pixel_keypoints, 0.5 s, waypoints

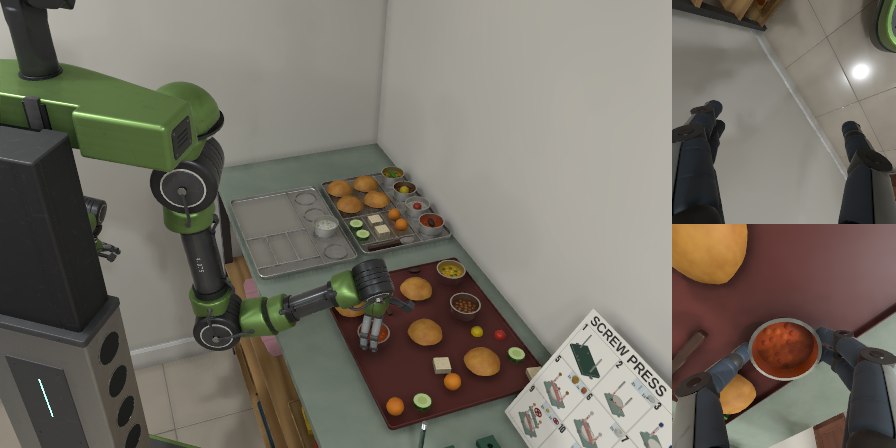R 91 255 1529, -3 80 60, -30 56 -77, 67, tips 0 -42 145, 12 42 146, -12 43 146. L -693 136 1916, 0 52 85, -36 80 -49, 126, tips 0 75 145, 12 -74 147, -12 -74 147. Base. Camera 2002, 3 -80 -59

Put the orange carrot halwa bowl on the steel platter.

R540575492540618489533649496t500509499i500492500m500492500 L252538500 B500500500
